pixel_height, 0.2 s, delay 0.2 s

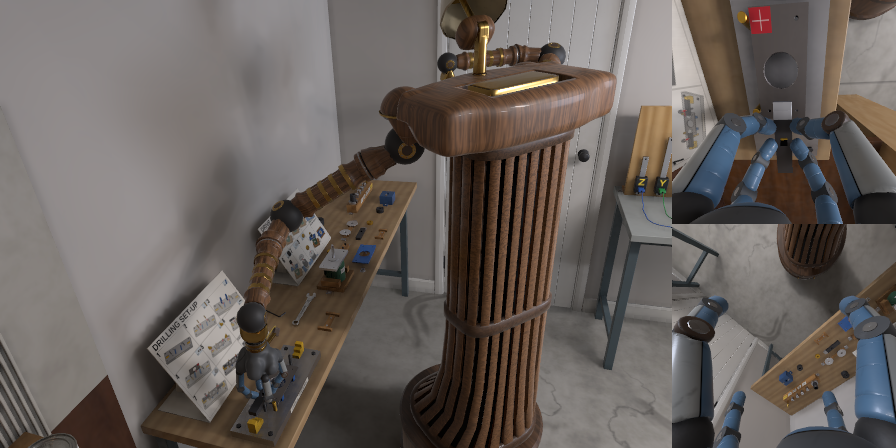R 423 664 2077, 1 100 0, -94 1 33, 195, tips 0 -110 179, 109 0 179, 0 109 179, -109 0 179. L -308 1098 1074, -4 100 2, 92 3 40, 29, tips 0 25 177, 25 -3 177, 3 -24 177, -24 3 176. Base. Camera 1195, -4 46 89, 100 8 0

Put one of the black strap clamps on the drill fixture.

R446130531 L263391096497499498485t503482490i477518486m483524485r520482487 B500500500
